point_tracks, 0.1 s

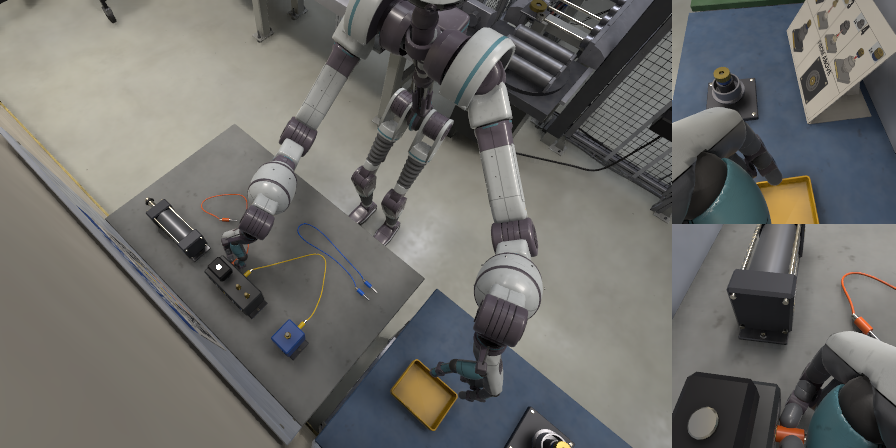R -343 135 1278, -12 85 51, -59 -47 65, 0, tips 19 43 132, 27 69 136, 9 56 79. L 275 380 899, -57 47 67, -74 -64 -18, 50, tips 21 -10 153, 21 -106 155, 9 -55 93. Base. Camera 2110, 5 -44 -90
0: (233.0, 233.1, 1.216)
1: (235.0, 264.4, 1.271)
2: (232.6, 261.2, 1.284)
3: (0.019, 0.043, 0.132)
4: (0.027, 0.069, 0.136)
5: (0.009, 0.056, 0.079)
10: (493.7, 372.5, 0.818)
11: (440.5, 374.4, 0.892)
12: (460.7, 390.8, 0.905)
13: (0.021, -0.010, 0.153)
14: (0.021, -0.106, 0.155)
15: (0.009, -0.055, 0.093)
base: (0.000, 0.000, 0.000)

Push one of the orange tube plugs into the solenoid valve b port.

0: (230.6, 235.7, 1.216)
1: (232.9, 266.8, 1.271)
2: (230.4, 263.6, 1.284)
3: (0.027, 0.063, 0.123)
4: (0.032, 0.048, 0.123)
10: (492.7, 373.5, 0.818)
11: (439.6, 375.2, 0.893)
12: (459.8, 391.8, 0.906)
13: (0.022, -0.011, 0.153)
